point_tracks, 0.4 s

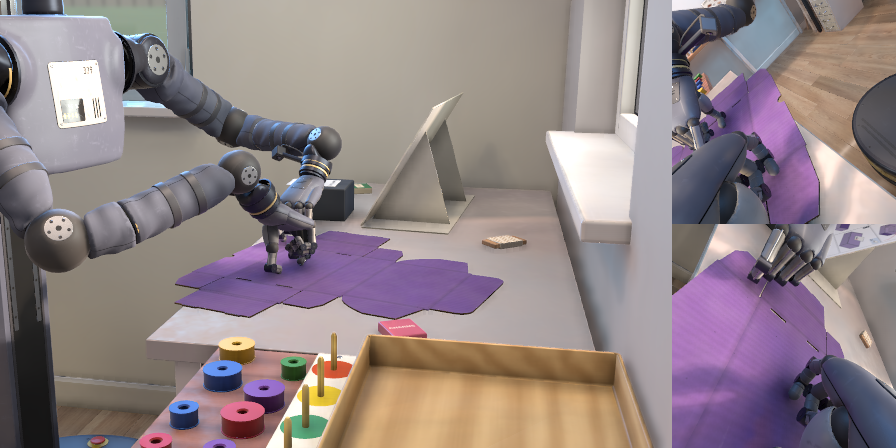R -81 85 1502, 15 98 13, 60 -20 77, 31, tips 15 15 107, 16 78 108, 6 43 74, -10 40 66, -21 39 60. L -91 35 1706, -4 99 17, 45 -13 88, 32, tips 16 -14 108, 16 -79 108, 6 -43 74, -10 -40 66, -22 -39 60. Base. Camera 436, 0 -97 -24
0: (279.5, 204.4, 1.486)
1: (280.7, 273.5, 1.482)
2: (299.0, 266.7, 1.522)
3: (0.015, 0.015, 0.107)
4: (0.016, 0.078, 0.108)
5: (0.006, 0.043, 0.074)
6: (-0.010, 0.040, 0.066)
7: (-0.021, 0.039, 0.060)
10: (291.8, 181.6, 1.686)
11: (296.5, 238.1, 1.729)
12: (283.8, 242.0, 1.682)
13: (0.016, -0.014, 0.108)
14: (0.016, -0.079, 0.108)
15: (0.006, -0.043, 0.074)
16: (-0.010, -0.040, 0.066)
17: (-0.022, -0.039, 0.060)
base: (0.000, 0.000, 0.000)

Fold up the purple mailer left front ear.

0: (280.3, 214.5, 1.489)
1: (280.2, 283.5, 1.485)
2: (299.0, 276.7, 1.525)
3: (0.019, 0.015, 0.109)
4: (0.015, 0.081, 0.111)
5: (0.006, 0.043, 0.075)
10: (292.1, 177.2, 1.681)
11: (296.2, 234.1, 1.723)
12: (283.9, 237.6, 1.678)
13: (0.016, -0.015, 0.108)
14: (0.015, -0.079, 0.108)
17: (-0.021, -0.039, 0.060)
